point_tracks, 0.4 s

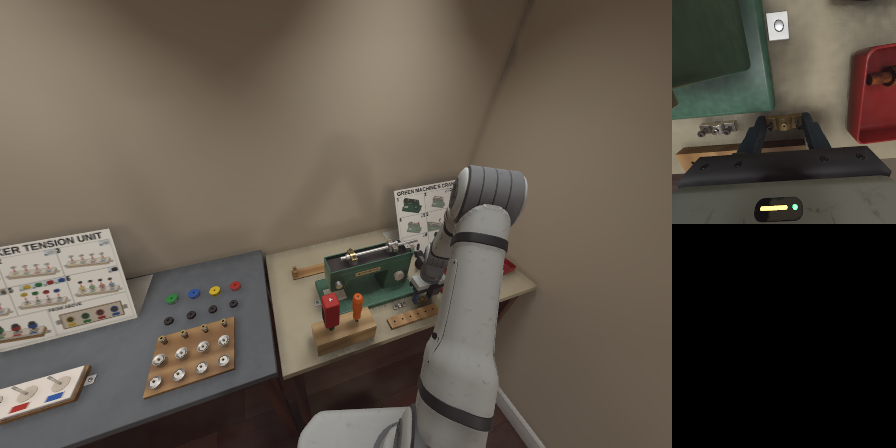R 316 272 876, 0 78 62, 95 -20 24, 49. Base. Camera 767, 0 -79 -62
0: (428.8, 275.9, 0.801)
1: (412.8, 299.5, 0.867)
2: (429.0, 294.4, 0.884)
base: (0.000, 0.000, 0.000)

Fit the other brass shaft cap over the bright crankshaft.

0: (431.9, 267.7, 0.775)
1: (417.3, 293.0, 0.841)
2: (429.7, 287.1, 0.860)
